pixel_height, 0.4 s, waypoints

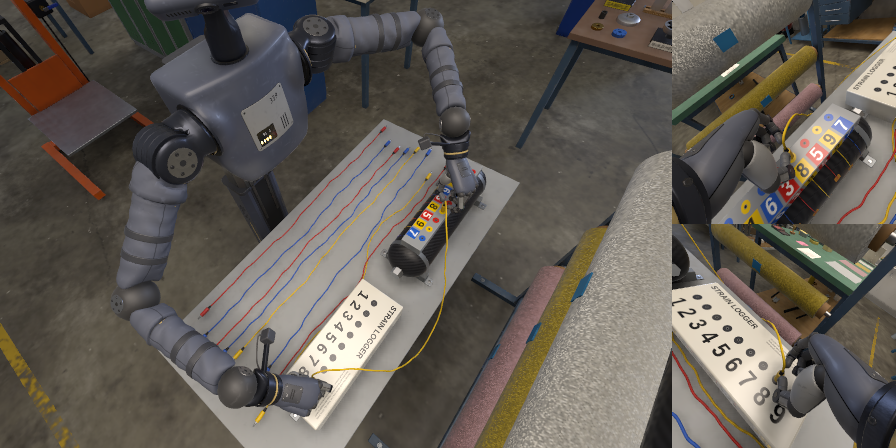R -123 878 100, 8 97 25, 95 0 -30, 5, tips 18 32 106, 18 62 108, 7 43 74, -10 40 66, -21 39 59. L 242 782 527, -23 97 -12, -48 0 88, 5, tips 17 -32 107, 18 -63 108, 7 -43 74, -10 -41 65, -21 -39 60. Base. Camera 978, -6 85 52, 100 8 0

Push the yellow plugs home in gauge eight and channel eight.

R312379100500500500495t500505500i500495500m500500500r500500500l499500500 L443204196500500500495t500496500i501506500m500500500r500500499l500500500 B500500500
